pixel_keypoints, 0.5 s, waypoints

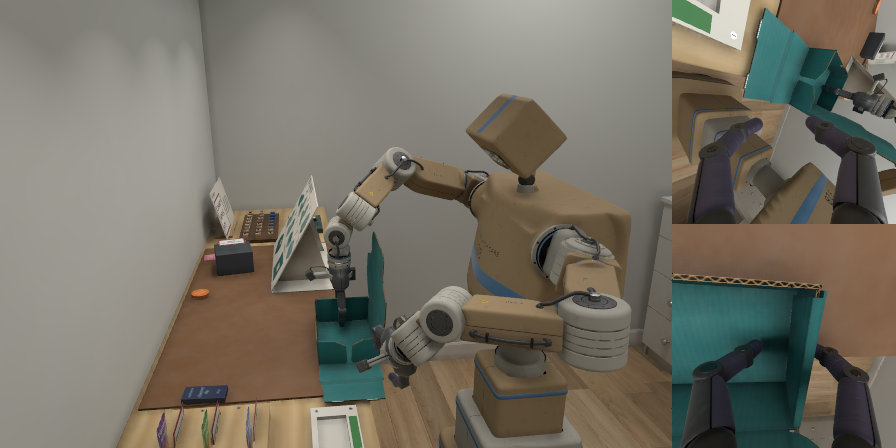R 12 237 1423, 2 92 38, -9 -38 92, 49, tips 0 -33 146, 0 33 147. L 99 273 1080, -14 38 91, -42 -86 29, 50, tips 0 34 146, 0 -33 147. Base. Camera 693, -3 -95 -30

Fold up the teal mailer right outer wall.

R503580499505652497502628502t500500500i500500500 L564720525549711524549758518t500500500i500500500 B499500500
